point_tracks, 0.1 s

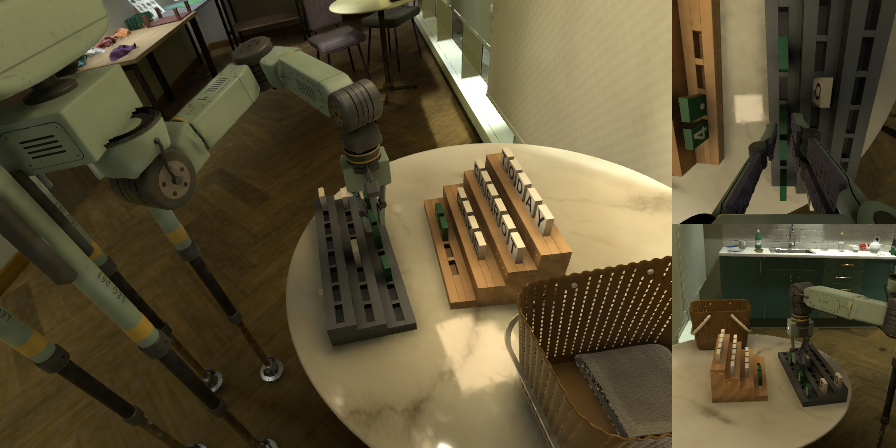R 78 -13 755, 19 73 66, -98 22 5, 17. Base. Camera 1346, -19 -73 -65
0: (364.6, 168.7, 0.676)
1: (381.6, 214.7, 0.754)
2: (364.0, 218.6, 0.756)
base: (0.000, 0.000, 0.000)

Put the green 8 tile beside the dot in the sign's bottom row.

0: (365.4, 171.1, 0.680)
1: (382.2, 216.5, 0.758)
2: (364.6, 220.4, 0.760)
